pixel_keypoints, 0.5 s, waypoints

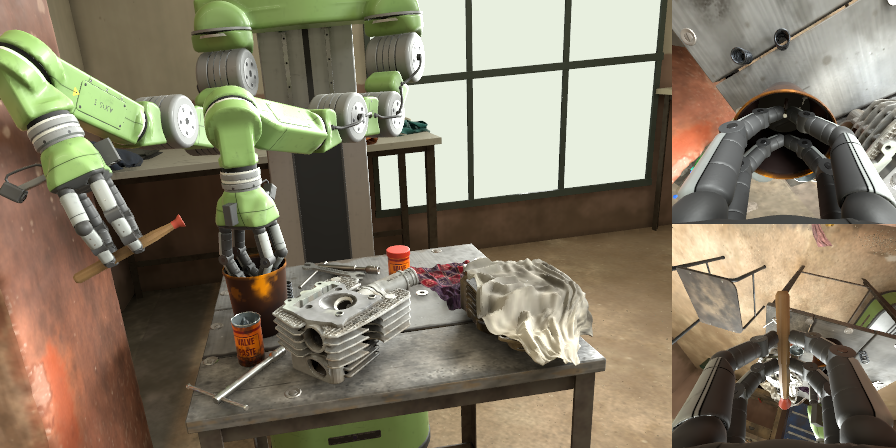R -276 33 656, 45 89 11, -24 1 97, 7, tips 18 -12 146, 18 11 146, -18 11 146, -18 -12 145. L -128 87 814, 9 95 29, 92 3 -39, 0, tips 19 9 146, 18 -7 147, -18 -5 146, -18 6 145. Base. Camera 398, -9 -95 -29

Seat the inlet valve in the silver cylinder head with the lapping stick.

R240413500286538505288536495t500525486i501464477m499466479r500535479 L408472501425580499416579501t500489495i500517492m500514493r500486493 B500500500
